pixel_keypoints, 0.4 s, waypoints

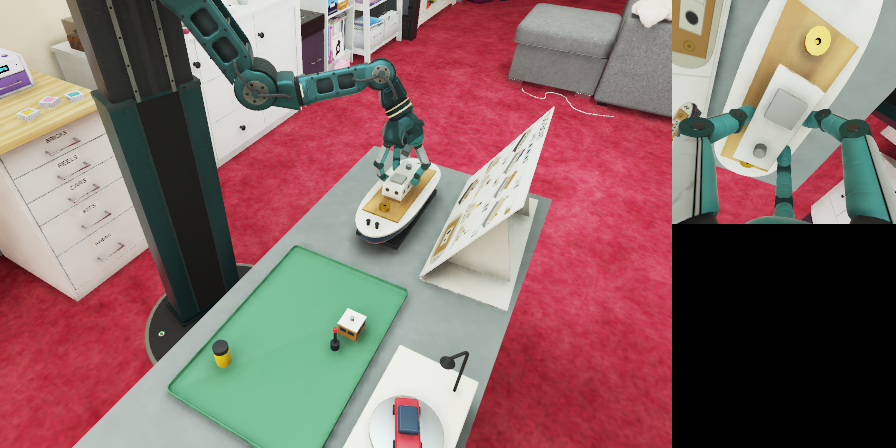R 150 -123 1083, -2 76 65, -85 -35 39, 56, tips 0 -46 152, 26 15 151, -28 16 151. Base. Camera 1516, 1 -75 -66

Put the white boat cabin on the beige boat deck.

R566364507571435509549424503t500515497i498491498m502491499 B500500500
